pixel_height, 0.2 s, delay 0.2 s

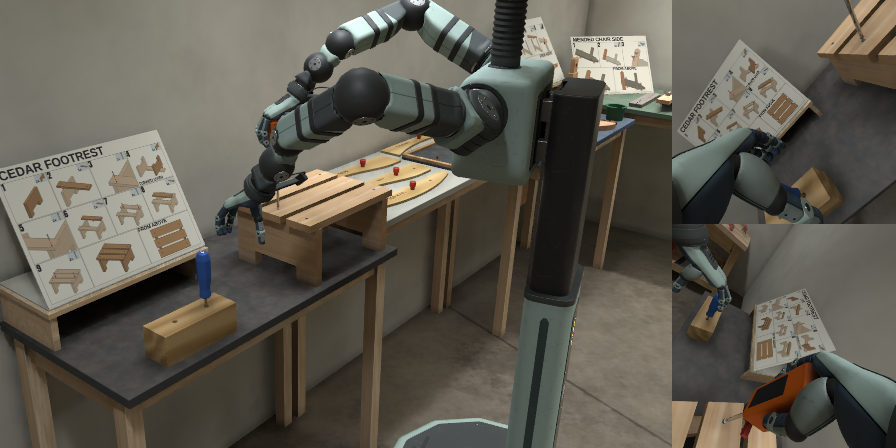R -130 494 1691, -3 100 -5, -97 -4 -25, 35, tips 6 14 103, 20 61 105, 4 64 105, -10 67 102. L -182 614 1426, -1 100 0, 84 1 -55, 80, tips 12 7 104, 18 -85 105, 4 -86 105, -11 -86 102. Base. Camera 832, 1 38 92, 100 -2 0

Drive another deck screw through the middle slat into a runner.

R277147325501501499485t508540485i498478493m499487496r500495500 L242233217500500500501t500500500i500499501m500500500r500500500 B500500500
